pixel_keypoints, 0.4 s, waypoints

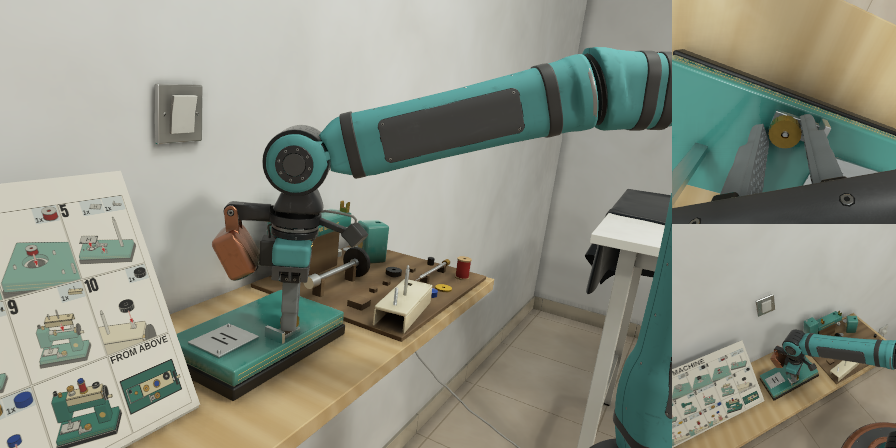R -65 130 796, -7 96 26, -1 26 -96, 30. Base. Camera 405, 7 -96 -27

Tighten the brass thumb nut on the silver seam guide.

R459514499440628484469642516 B500500500
